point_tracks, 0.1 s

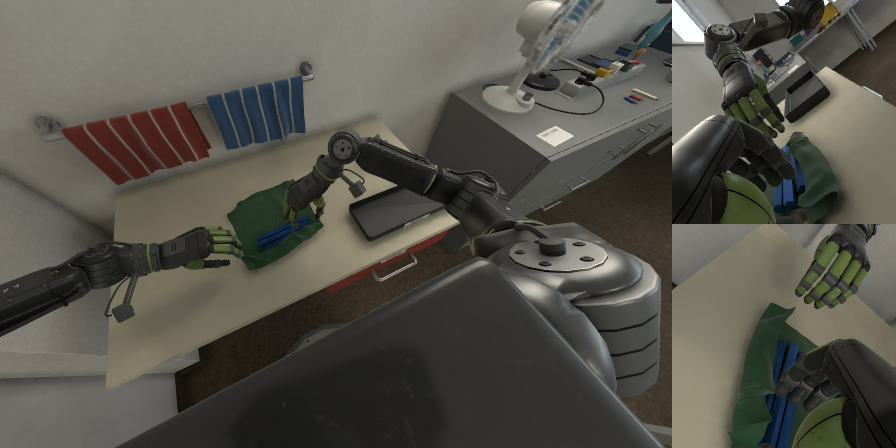R -78 -13 605, -5 55 83, -91 33 -27, 44, tips 15 18 124, 21 76 126, 4 76 125, -12 77 121, -27 79 109. L -257 83 547, 46 27 85, -78 58 23, 27, tips 15 -26 124, 21 -68 125, 4 -70 125, -13 -71 122, -28 -72 109. Base. Head -26 57. Camera 1349, 0 -54 -84
0: (302.9, 187.7, 0.506)
1: (317.0, 214.4, 0.614)
2: (294.8, 221.9, 0.597)
3: (0.015, 0.018, 0.124)
4: (0.021, 0.076, 0.126)
5: (0.004, 0.076, 0.125)
6: (-0.012, 0.077, 0.121)
7: (-0.027, 0.079, 0.109)
10: (178.2, 247.9, 0.446)
11: (223.3, 262.1, 0.553)
12: (236.3, 251.4, 0.542)
13: (0.015, -0.026, 0.124)
14: (0.021, -0.068, 0.125)
15: (0.004, -0.070, 0.125)
16: (-0.013, -0.071, 0.122)
17: (-0.028, -0.072, 0.109)
base: (0.000, 0.000, 0.000)
head: (-0.450, 1.001)

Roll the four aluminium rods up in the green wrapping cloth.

0: (299.2, 193.7, 0.515)
1: (314.6, 218.5, 0.623)
2: (292.9, 226.3, 0.607)
3: (0.015, 0.017, 0.124)
10: (184.4, 251.8, 0.460)
11: (229.3, 263.6, 0.567)
12: (242.0, 252.2, 0.552)
13: (0.015, -0.024, 0.125)
14: (0.021, -0.070, 0.126)
17: (-0.028, -0.073, 0.109)
